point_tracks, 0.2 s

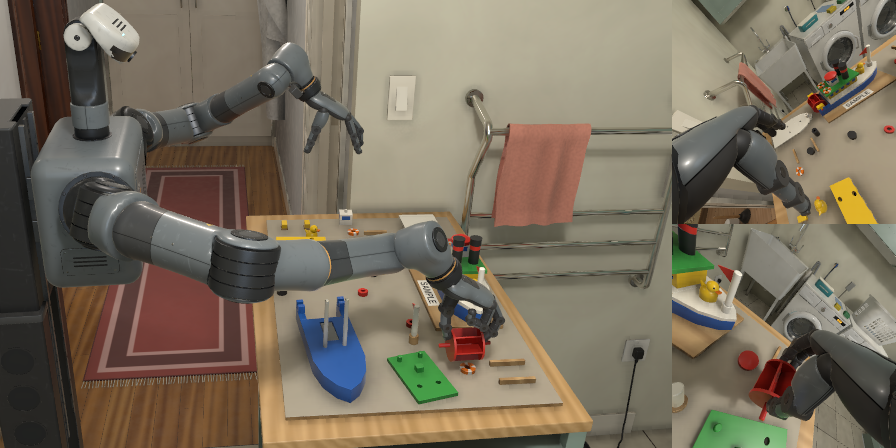R 242 199 1356, -4 90 43, 99 -3 15, 53, tips 16 12 124, 27 81 124, 6 81 124, -13 42 57. L -7 -179 1707, -4 90 42, -98 4 -18, 96, tips 17 13 122, 29 -106 123, 6 -107 125, -18 -107 121. Base. Camera 1711, 4 -90 -42
0: (472.8, 273.8, 1.305)
1: (446.3, 331.4, 1.351)
2: (484.1, 329.4, 1.362)
3: (0.016, 0.012, 0.124)
4: (0.027, 0.081, 0.124)
5: (0.006, 0.081, 0.124)
6: (-0.013, 0.042, 0.057)
10: (334.2, 96.2, 1.656)
11: (307.5, 147.0, 1.696)
12: (356.4, 146.0, 1.717)
13: (0.017, 0.013, 0.122)
14: (0.029, -0.106, 0.123)
15: (0.006, -0.107, 0.125)
16: (-0.018, -0.107, 0.121)
base: (0.000, 0.000, 0.000)

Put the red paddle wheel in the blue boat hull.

0: (444.6, 266.5, 1.309)
1: (422.6, 323.9, 1.356)
2: (452.7, 322.3, 1.366)
3: (0.017, 0.029, 0.122)
4: (0.026, 0.073, 0.124)
5: (0.006, 0.073, 0.123)
6: (-0.013, 0.041, 0.058)
10: (334.2, 96.3, 1.656)
11: (307.5, 147.1, 1.697)
12: (356.4, 146.1, 1.718)
base: (0.000, 0.000, 0.001)
